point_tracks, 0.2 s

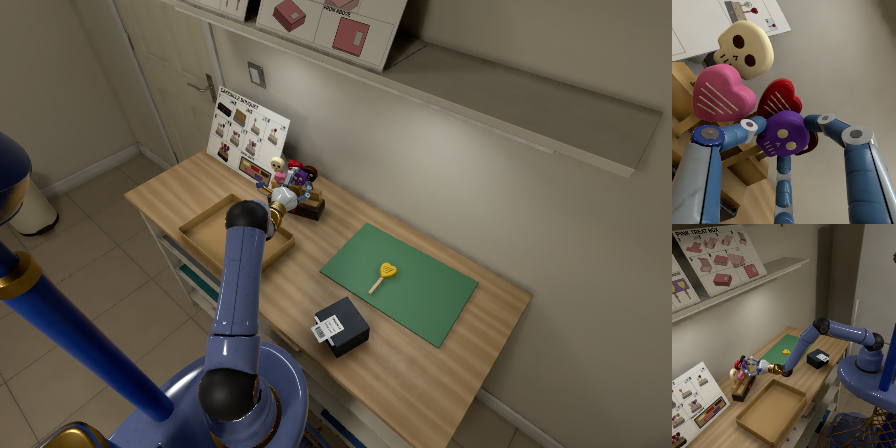R -132 -158 1300, 37 -70 62, 80 -11 -59, 50, tips 0 -31 146, 29 17 146, -29 17 146. Base. Camera 1026, -1 -68 -74
0: (281.5, 200.5, 1.226)
1: (289.9, 179.5, 1.321)
2: (304.7, 175.9, 1.279)
3: (0.000, -0.031, 0.146)
4: (0.029, 0.017, 0.146)
5: (-0.029, 0.017, 0.146)
base: (0.000, 0.000, 0.000)

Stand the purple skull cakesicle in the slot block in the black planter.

0: (281.7, 201.6, 1.230)
1: (291.5, 180.3, 1.321)
2: (303.2, 177.4, 1.288)
3: (0.000, -0.021, 0.143)
4: (0.016, 0.009, 0.142)
5: (-0.016, 0.009, 0.142)
